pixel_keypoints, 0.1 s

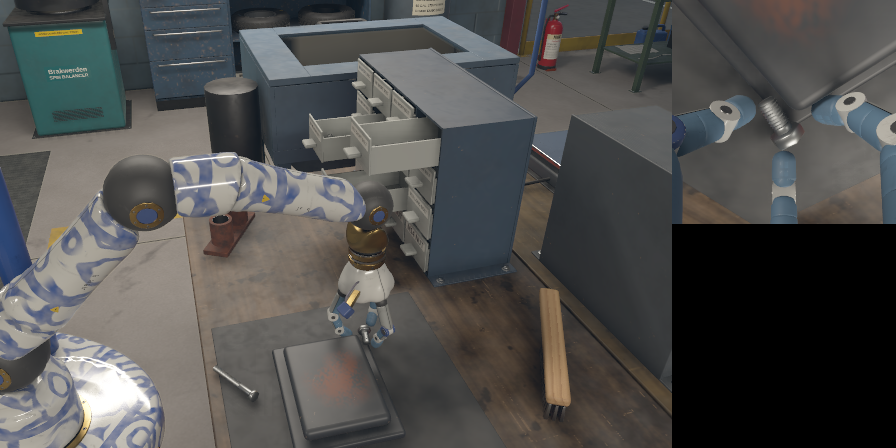R 50 184 1027, 0 84 54, -60 -43 68, 43, tips 0 -30 146, 25 15 147, -26 15 147. Camera 729, 0 -85 -53

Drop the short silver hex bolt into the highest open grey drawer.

R529574500537669504518644497t500504500i496498500m504498500
